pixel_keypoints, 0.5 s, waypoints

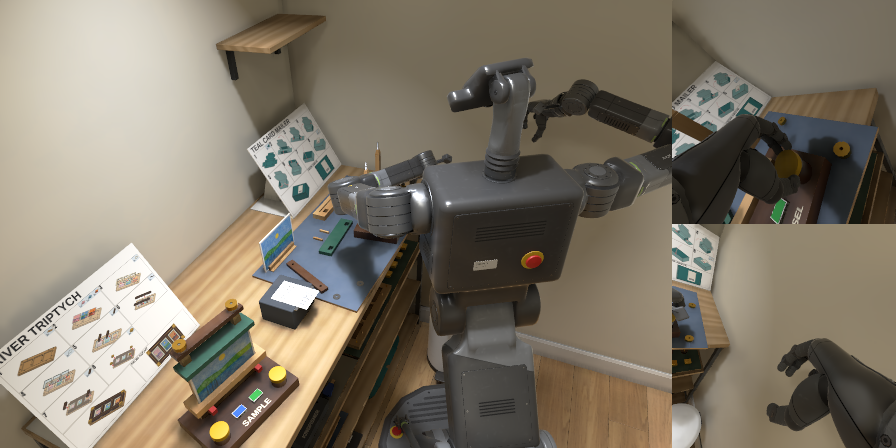R 591 -283 1462, -1 63 78, -30 -74 60, 46, tips 15 16 124, 24 77 125, 7 78 126, -10 40 66, -21 39 60. L 244 -128 1700, -2 68 73, 43 66 -61, 35, tips 15 -22 124, 24 -71 125, 6 -73 125, -10 -43 56, -22 -42 50. Base. Camera 1860, -7 -80 -59

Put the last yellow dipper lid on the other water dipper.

R704313500698372498684350502t500500500m500500500r500500500l499500500 L571410507569454509563444503t501488498i499505499m500507498r500500500l501501500 B500500500
